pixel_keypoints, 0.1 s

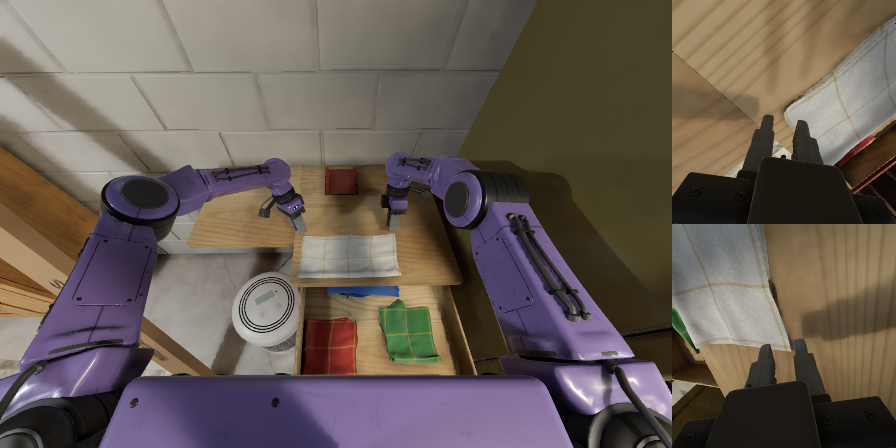R 194 6 780, 0 83 56, 0 -56 83, 24. L -125 14 772, 25 75 62, 66 34 -67, 24. Base. Head 0 54. Camera 1530, 0 -58 -81

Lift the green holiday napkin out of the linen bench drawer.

R559452493556504493553494493 L449459493467506494460499494 E500499
